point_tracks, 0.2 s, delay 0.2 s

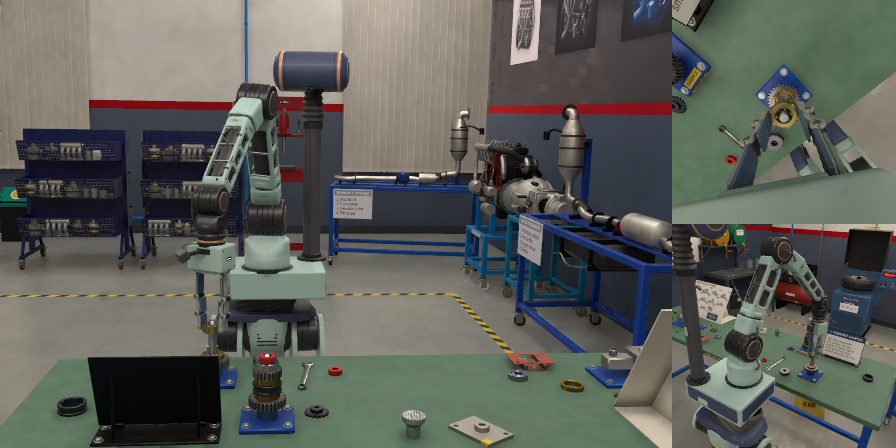R -286 224 1614, -1 99 16, -91 -8 41, 44. Base. Camera 628, 2 -99 -16
0: (210.6, 269.2, 1.594)
1: (223.1, 321.7, 1.601)
2: (200.0, 317.9, 1.627)
base: (0.000, 0.000, 0.000)

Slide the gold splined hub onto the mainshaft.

0: (210.8, 283.0, 1.600)
1: (221.4, 335.0, 1.608)
2: (201.9, 331.5, 1.631)
